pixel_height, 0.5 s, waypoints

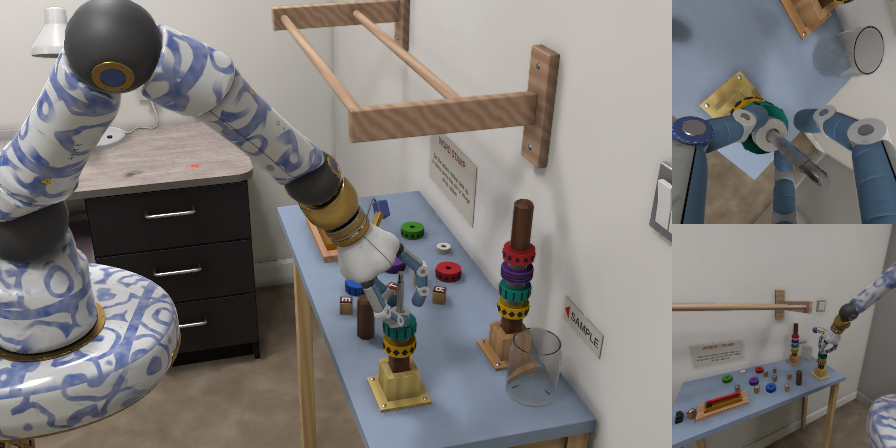R 91 640 970, 51 85 8, 55 -26 -79, 27, tips 0 -23 147, 16 9 144, -20 12 147. Base. Camera 799, -1 46 89, 100 1 0

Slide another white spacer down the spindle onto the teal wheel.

R404305159500500500508t500497499i504503500m497502500 B500500500
